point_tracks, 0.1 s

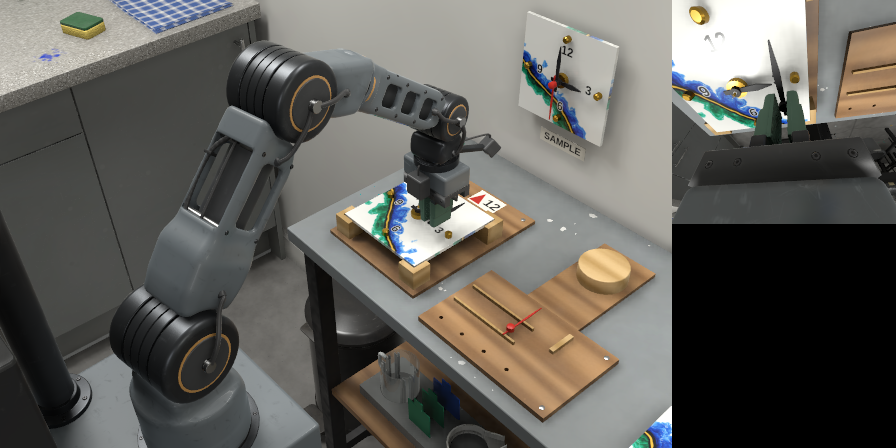R 161 -17 1280, 7 77 63, 61 47 -64, 11. Camera 1747, -6 -77 -63
0: (435.5, 150.4, 1.204)
1: (428.3, 207.8, 1.290)
2: (441.4, 216.6, 1.270)

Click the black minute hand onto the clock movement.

0: (421.2, 135.5, 1.237)
1: (417.0, 193.7, 1.319)
2: (425.2, 199.1, 1.306)
